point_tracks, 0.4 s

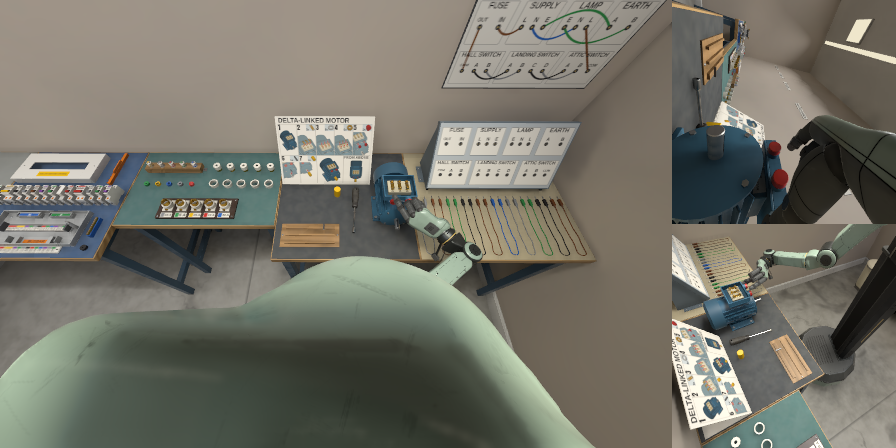R 274 -79 885, -17 -72 67, -87 -22 -45, 82, tips 20 -13 147, 20 125 148, 8 52 89, -13 48 79. Base. Camera 914, 0 -48 -88
0: (421.5, 225.4, 0.805)
1: (418.0, 205.3, 0.908)
2: (398.1, 198.3, 0.862)
3: (0.020, -0.013, 0.147)
4: (0.020, 0.125, 0.148)
5: (0.008, 0.052, 0.089)
6: (-0.013, 0.048, 0.079)
base: (0.000, 0.000, 0.000)

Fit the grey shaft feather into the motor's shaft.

0: (422.1, 228.4, 0.797)
1: (416.4, 207.3, 0.896)
2: (400.5, 201.8, 0.859)
3: (0.020, 0.002, 0.149)
4: (0.020, 0.109, 0.150)
